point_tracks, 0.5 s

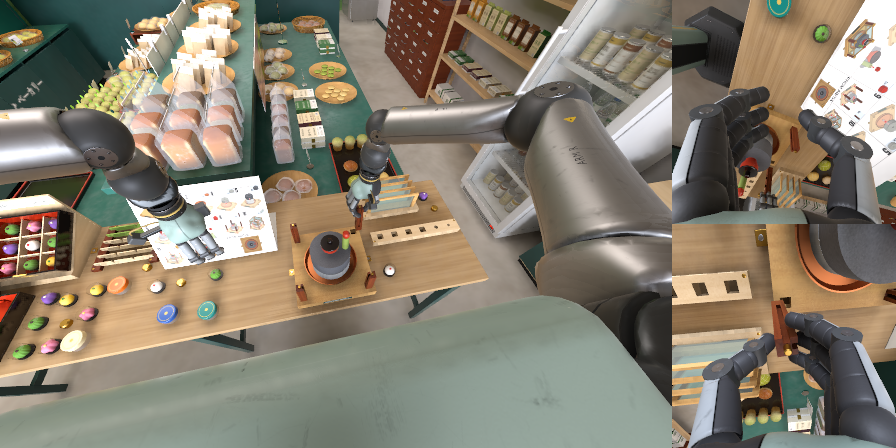R 85 -53 776, -8 56 82, -98 13 -18, 17, tips 0 -17 144, 23 10 146, 0 18 147, -23 11 145. L -321 53 561, 1 56 83, -52 -71 48, 31, tips 0 25 145, 23 -24 146, 0 -24 146, -23 -23 146. Base. Camera 805, 0 -55 -84
0: (366.1, 183.1, 0.678)
1: (364.6, 207.1, 0.780)
2: (354.3, 208.3, 0.773)
3: (0.000, -0.017, 0.144)
4: (0.023, 0.010, 0.146)
5: (0.000, 0.018, 0.147)
6: (-0.023, 0.011, 0.145)
10: (178.7, 216.3, 0.461)
11: (204.3, 236.6, 0.573)
12: (209.3, 252.1, 0.548)
13: (0.000, 0.025, 0.145)
14: (0.023, -0.024, 0.146)
15: (0.000, -0.024, 0.146)
16: (-0.023, -0.023, 0.146)
base: (0.000, 0.000, 0.000)

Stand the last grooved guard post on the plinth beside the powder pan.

0: (361.2, 185.3, 0.684)
1: (358.2, 209.0, 0.785)
2: (352.0, 209.8, 0.781)
3: (0.000, -0.013, 0.143)
4: (0.023, 0.011, 0.146)
5: (0.000, 0.011, 0.145)
10: (178.9, 216.2, 0.461)
11: (204.4, 236.5, 0.573)
12: (209.4, 252.1, 0.548)
16: (-0.023, -0.023, 0.147)
